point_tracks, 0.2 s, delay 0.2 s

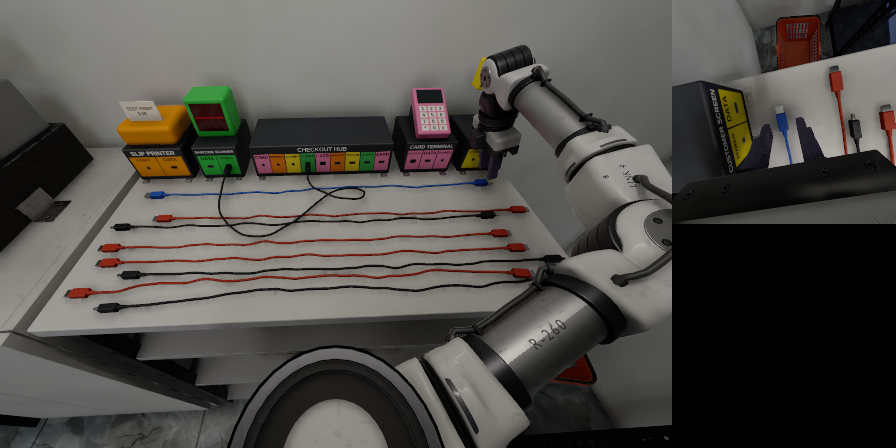R 368 -134 616, 29 62 73, 7 75 -66, 33. Base. Head 0 49. Camera 428, 0 -66 -75
0: (495.1, 122.8, 0.529)
1: (482.1, 161.2, 0.634)
2: (492.2, 174.5, 0.598)
base: (0.000, 0.000, 0.000)
head: (-0.002, 0.849)

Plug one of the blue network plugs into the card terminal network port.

0: (491.4, 129.8, 0.540)
1: (479.4, 166.4, 0.645)
2: (489.2, 179.8, 0.610)
head: (-0.002, 0.846)
